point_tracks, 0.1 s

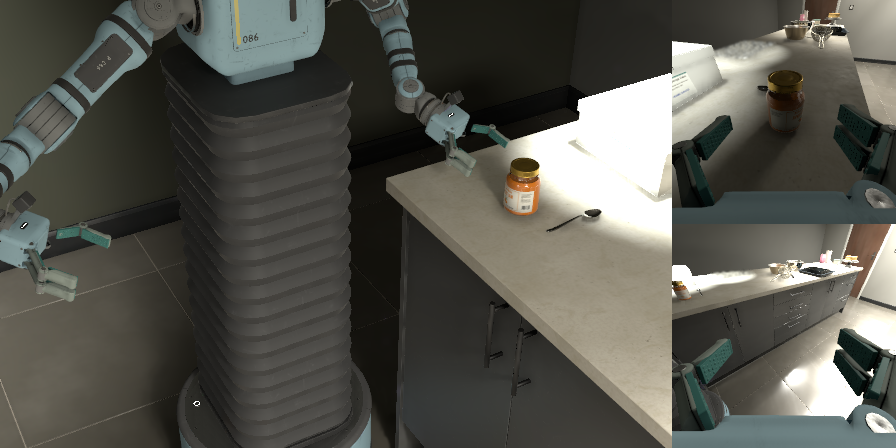R -384 65 1599, 94 35 -2, -22 53 -82, 120. L 326 -142 2138, 72 61 -35, -66 43 -61, 120. Camera 1186, -1 -82 -57
0: (21.7, 237.6, 1.602)
1: (109.8, 240.4, 1.657)
2: (73.2, 290.2, 1.542)
10: (446.6, 123.1, 2.180)
11: (470.1, 168.8, 2.095)
12: (507.8, 143.0, 2.181)

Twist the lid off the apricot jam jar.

0: (21.7, 237.5, 1.602)
1: (109.9, 240.3, 1.657)
2: (73.2, 290.1, 1.542)
10: (447.8, 124.7, 2.180)
11: (471.7, 169.6, 2.094)
12: (509.3, 143.8, 2.180)
